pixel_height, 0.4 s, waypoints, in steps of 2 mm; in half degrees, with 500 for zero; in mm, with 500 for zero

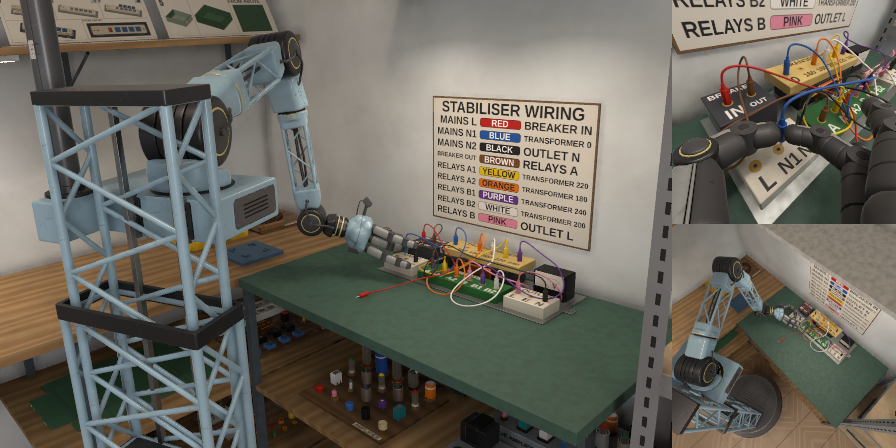R 169 583 1697, 95 32 -1, -1 -2 -100, 3, tips 0 -16 159, 30 94 177, 0 10 161, -30 95 176. Camera 1505, -1 29 96, 100 5 0

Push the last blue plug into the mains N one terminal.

R404246457503500495497t500516489m500475483r500501500
